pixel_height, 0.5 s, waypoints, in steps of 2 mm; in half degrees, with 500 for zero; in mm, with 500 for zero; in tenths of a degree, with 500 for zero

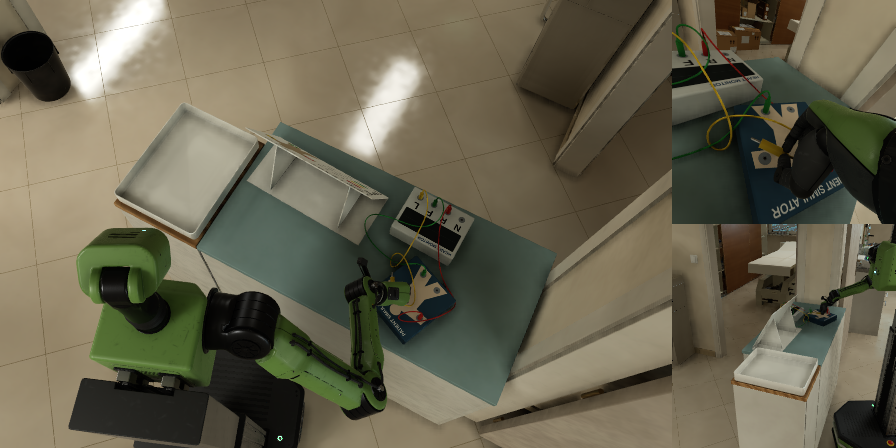R 220 1625 482, 1 97 25, 100 0 -4, 0, tips 17 36 106, 19 54 108, 6 44 66, -10 42 58. Base. Camera 2526, 3 92 39, 100 -3 0

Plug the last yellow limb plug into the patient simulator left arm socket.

R392288452497487498500t500503499i500497499m500500500r500499501 B500500500
